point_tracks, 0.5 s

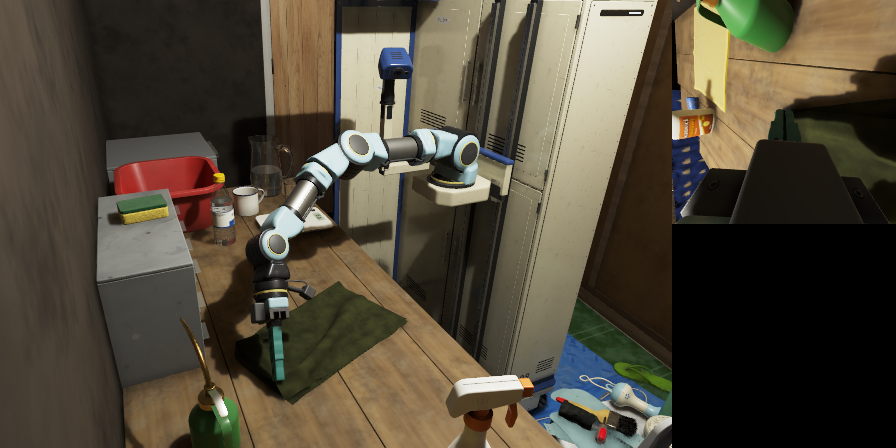R -109 282 899, 12 95 -28, -41 31 86, 2. Camera 676, 1 -90 -43
0: (271.7, 309.0, 0.933)
1: (279.0, 372.9, 0.889)
2: (275.4, 373.4, 0.908)

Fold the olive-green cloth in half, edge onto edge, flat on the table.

0: (280.1, 311.2, 0.920)
1: (279.1, 376.5, 0.897)
2: (274.8, 374.5, 0.915)
